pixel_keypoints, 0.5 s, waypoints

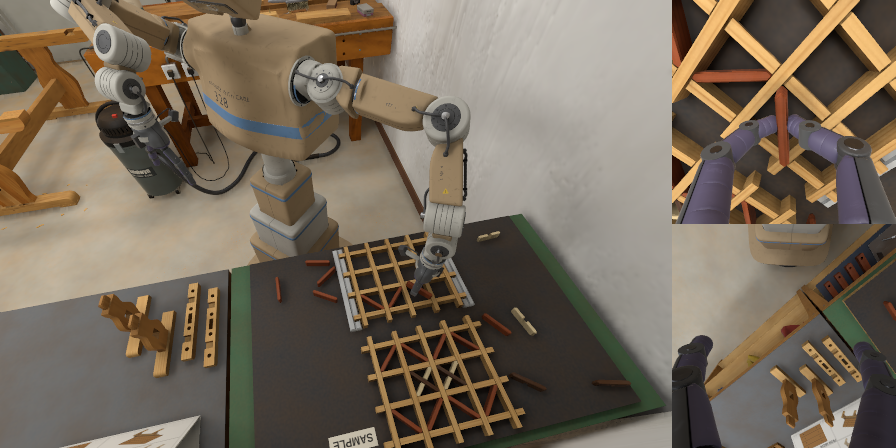R -439 -144 819, 4 61 79, 84 41 -36, 126, tips 0 -74 146, 0 74 147. L 235 181 878, -3 61 79, 55 -65 52, 3, tips 0 9 144, 0 -11 145. Base. Camera 881, -4 -61 -79

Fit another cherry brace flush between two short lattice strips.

R314363501 L588562515580591508578597514t500475484i500538474 B500500500
